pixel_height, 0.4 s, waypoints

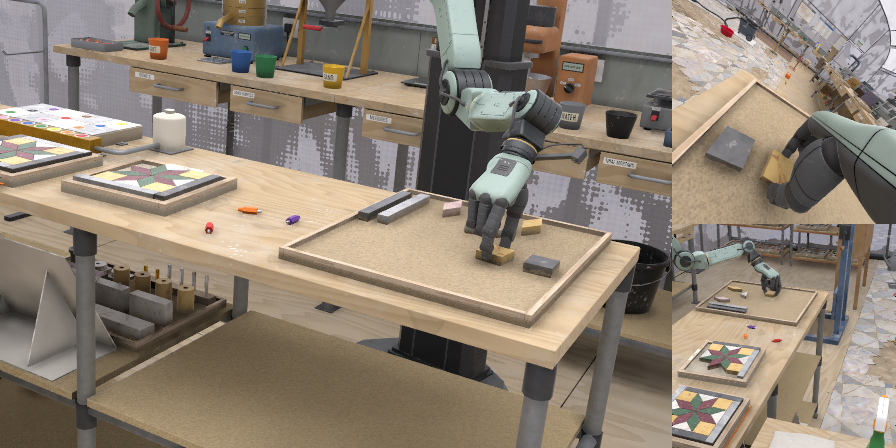R 324 500 1490, -3 100 -3, -61 -4 -79, 27, tips 19 24 149, 20 88 150, 8 52 81, -13 49 73. Base. Camera 535, 2 31 95, 100 -8 0

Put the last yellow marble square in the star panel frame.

R488226069499503499485t502521496i503480496m500501496r500502495 B500500500
